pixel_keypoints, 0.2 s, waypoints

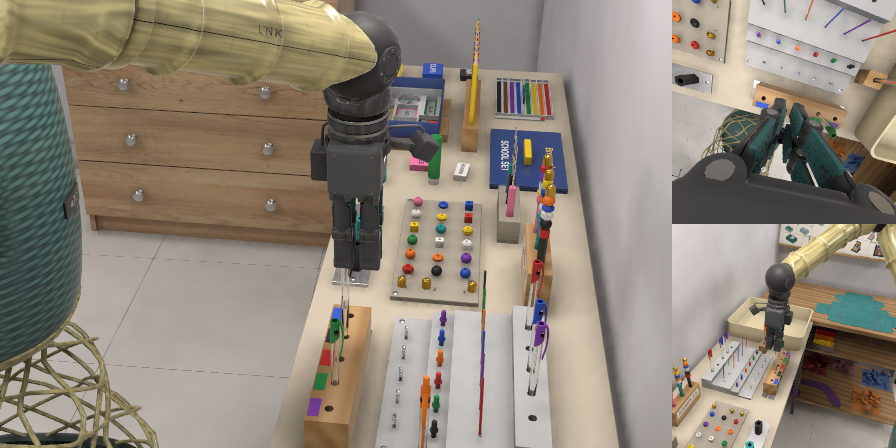R 25 29 1040, 1 85 52, -15 52 -84, 9. Camera 744, 0 -85 -52

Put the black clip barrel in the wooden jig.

R522400501523534498520548505
